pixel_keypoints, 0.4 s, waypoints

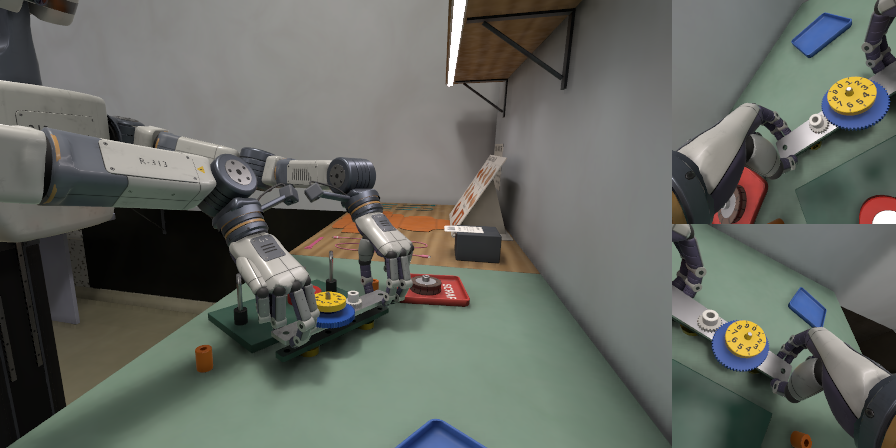R -66 147 520, 4 97 25, 71 14 -68, 31, tips 15 24 124, 24 70 125, 7 69 125, -10 40 61, -21 40 55. L 76 120 647, -4 98 17, -64 -16 75, 31, tips 15 -23 124, 24 -69 125, 6 -68 125, -10 -40 61, -21 -40 56. Base. Camera 1121, 0 -98 -20

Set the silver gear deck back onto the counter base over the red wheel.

R423450548422568535437576557t501518495i499491498m500493498r500500497l500501497 L525436538514533528528540546t502483495i499509498m500508497r500500497l500499497
